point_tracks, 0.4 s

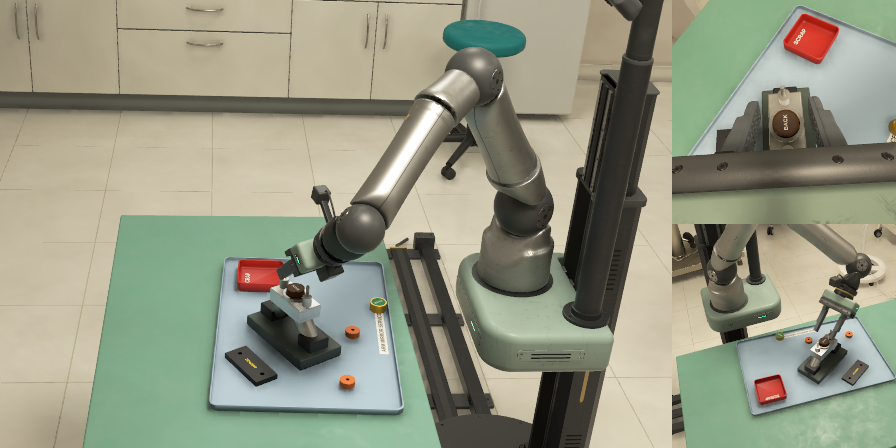R -67 76 1864, -47 31 83, 80 -24 55, 48. Camera 1106, 6 -88 -47
0: (328.7, 247.0, 1.765)
1: (279.9, 272.1, 1.845)
2: (312.1, 261.8, 1.882)

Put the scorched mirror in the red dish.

0: (327.3, 263.2, 1.779)
1: (279.0, 287.5, 1.859)
2: (310.9, 276.9, 1.896)
